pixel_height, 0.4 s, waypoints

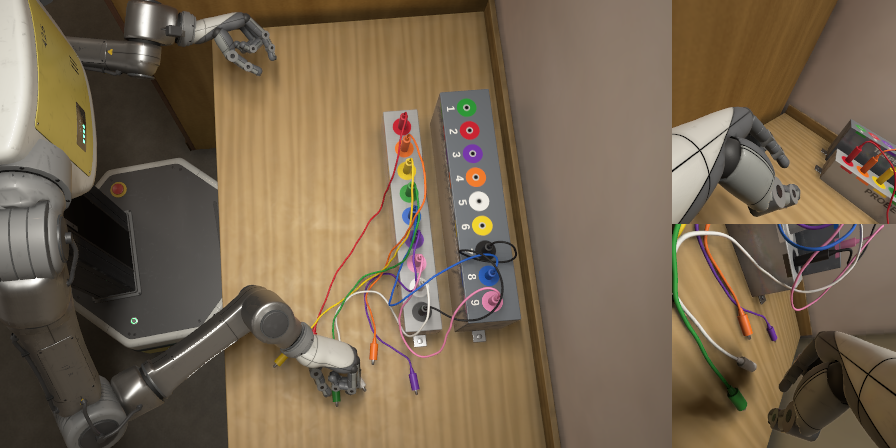R -3 1384 26, 6 75 -66, 100 -2 6, 12, tips 15 30 134, 16 71 135, 7 47 80, -11 44 71. L -151 1299 658, 66 51 -56, -65 0 -76, 12, tips 15 -30 134, 17 -71 135, 7 -47 80, -11 -44 71. Base. Camera 1460, -1 97 24, 100 1 0

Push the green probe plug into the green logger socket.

R335388053494498501499t500500500i500500500m500500500r500499500 L262061161500500500499t500499500i500500500m500500500r500500500 B500500500
